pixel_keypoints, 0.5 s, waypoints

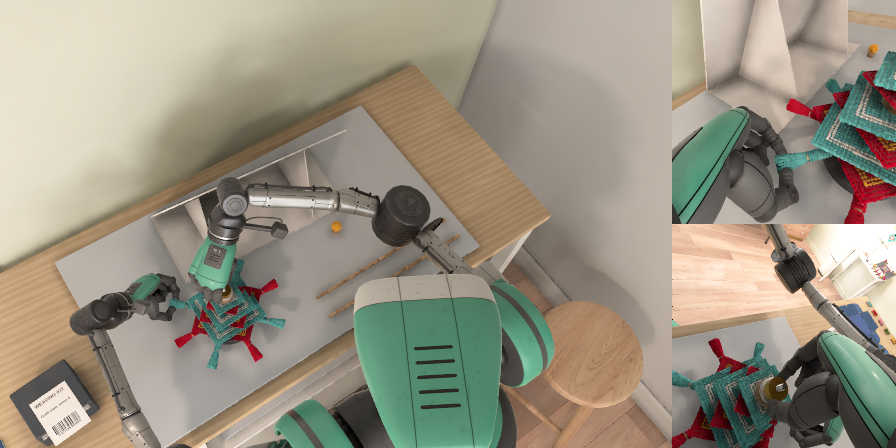R -226 131 1369, -8 47 88, -34 82 -47, 13, tips 15 26 125, 15 65 126, 7 43 74, -10 40 66, -21 39 60. L -346 174 1491, 50 46 73, -9 87 -49, 5, tips 16 -31 107, 18 -58 110, 6 -45 63, -10 -43 55, -22 -42 51. Base. Camera 2261, 8 -47 -88

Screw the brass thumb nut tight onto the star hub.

R381559501390591498382601504t502524491i504476490m500500495r500500495l501501496 L302585500340624501342612499t500495496i504518488m500500500r500500500l501500500 B500500500
